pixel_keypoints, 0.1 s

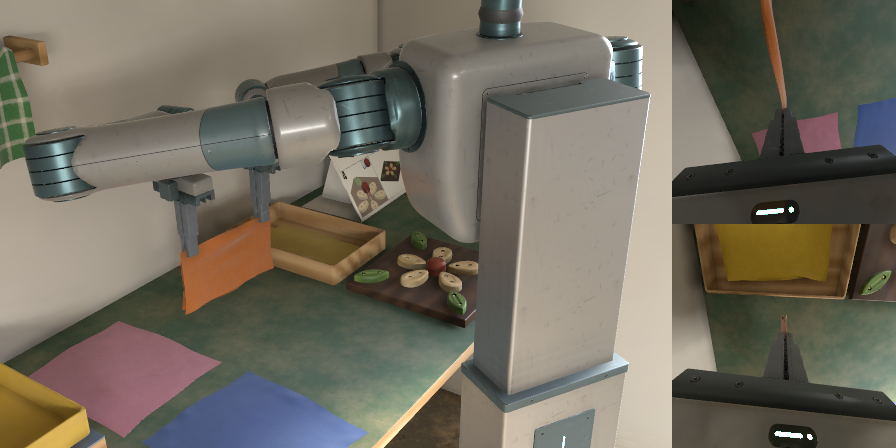R -160 -19 1745, 2 90 43, 76 27 -59, 3. L -291 50 1609, 2 90 43, 76 26 -59, 2. Base. Camera 890, -2 -90 -43

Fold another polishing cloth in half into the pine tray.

R434375502434450503442456500 L355413511363497511359494509 B500500500
